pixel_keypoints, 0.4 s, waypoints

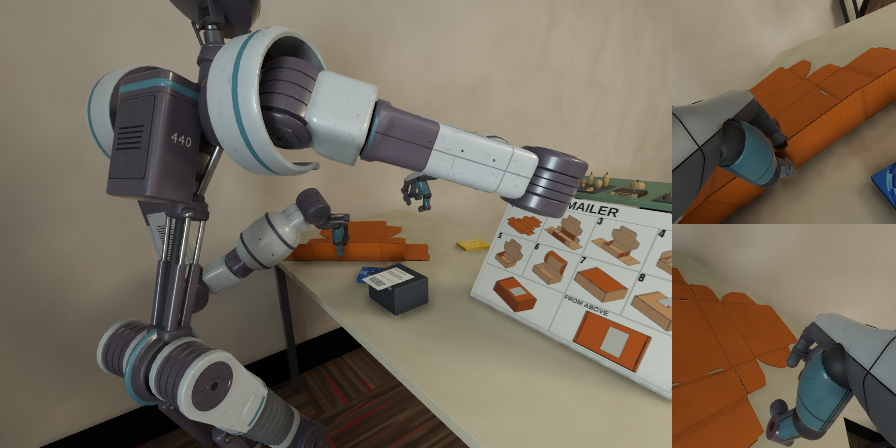R 287 -61 1236, 3 91 41, -41 -37 84, 34, tips 24 21 139, 23 96 141, 8 54 93. L 19 92 1189, 14 89 43, -30 46 -84, 0, tips 22 -49 153, 31 -67 154, 6 -65 154. Base. Camera 481, -9 -95 -29

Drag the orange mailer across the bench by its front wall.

R577430514581481512567474512t500500500i500500500m500500500 L500487498504536498505532498t500501500i500499500m500499500 B500500500
